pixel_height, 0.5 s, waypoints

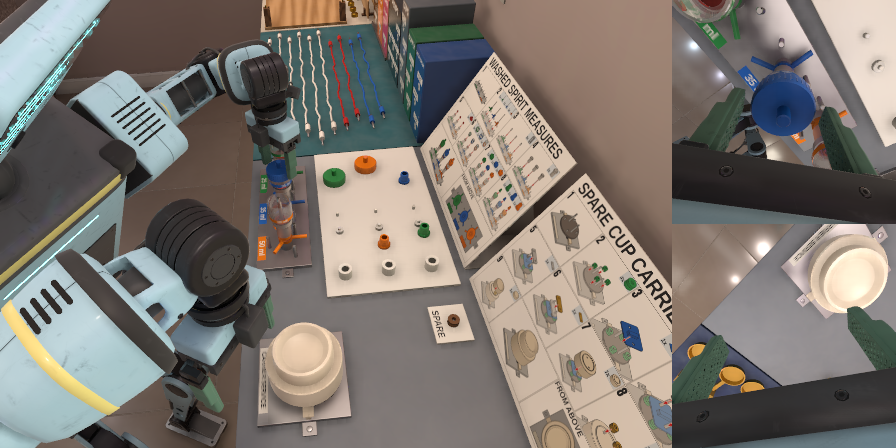R -138 517 279, 0 100 0, 41 0 91, 110. L -148 613 783, 0 100 0, 74 0 -67, 69. Base. Camera 755, -3 71 70, 100 4 0

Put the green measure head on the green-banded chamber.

R241357237500500500500 L288144176501473500500 B500500500
